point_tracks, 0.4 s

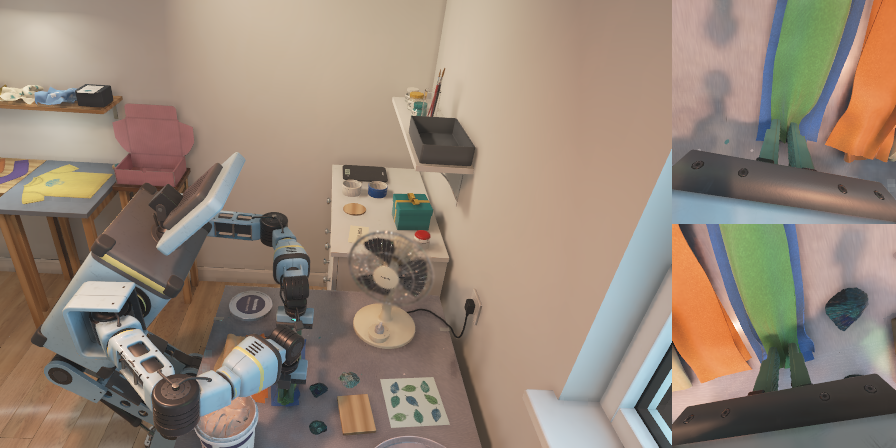R -140 474 1341, -6 82 57, 100 7 1, 15. L -131 372 1513, -6 88 47, -100 -7 0, 12. Base. Camera 1129, 6 -85 -52
0: (285.2, 363.9, 1.273)
1: (278.9, 391.5, 1.341)
2: (291.2, 392.4, 1.341)
10: (294.4, 310.2, 1.457)
11: (288.5, 340.2, 1.513)
12: (298.7, 340.9, 1.513)
base: (0.000, 0.000, 0.000)

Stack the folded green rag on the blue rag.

0: (285.4, 363.4, 1.272)
1: (279.4, 391.1, 1.340)
2: (290.9, 391.9, 1.341)
10: (294.5, 309.8, 1.456)
11: (289.0, 339.7, 1.512)
12: (297.9, 340.4, 1.512)
